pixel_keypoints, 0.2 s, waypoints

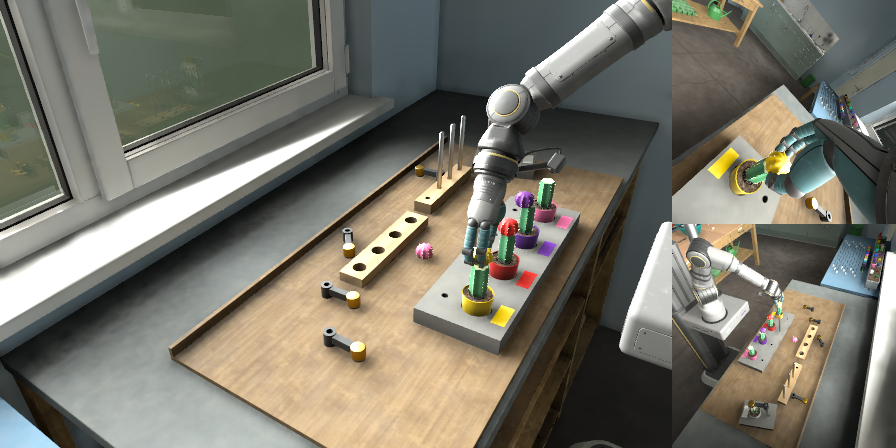R 221 45 826, 6 86 51, -58 44 -68, 26, tips 11 21 104, 20 59 105, 5 59 105. Base. Camera 615, -5 -86 -52

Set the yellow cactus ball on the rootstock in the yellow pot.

R651441503648540497640555509t500510498i500496499m500494498 B500500500
